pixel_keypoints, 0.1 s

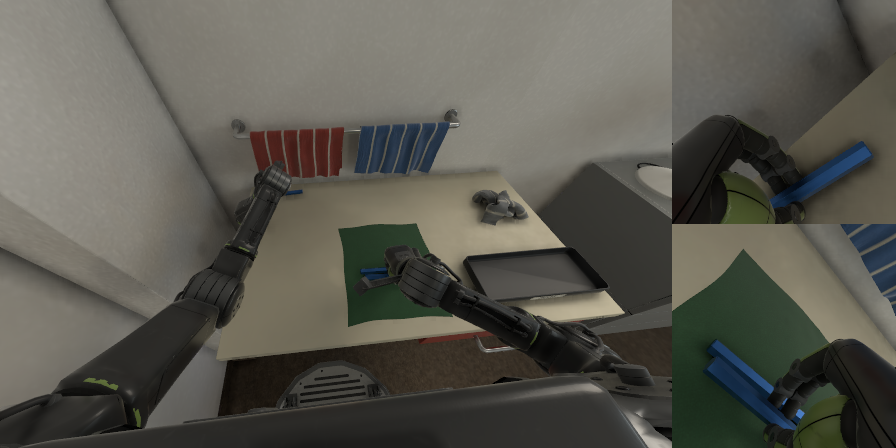R 153 134 585, 17 61 78, -9 -78 62, 11, tips 15 35 124, 24 61 125, 6 60 125, -10 42 56, -22 42 51. L -256 0 727, 0 63 78, 100 4 -3, 11, tips 15 -33 124, 24 -59 125, 6 -60 125, -10 -43 56, -22 -42 51. Base. Head -6 50. Camera 1356, 0 -64 -77

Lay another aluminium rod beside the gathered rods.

R558543515557582519556572507t501511496i500495499m500494497r500500500l501500500 L409459500423499500418498499t502488496i499506498m499505498r500501500l501500500 B500500500 E500500
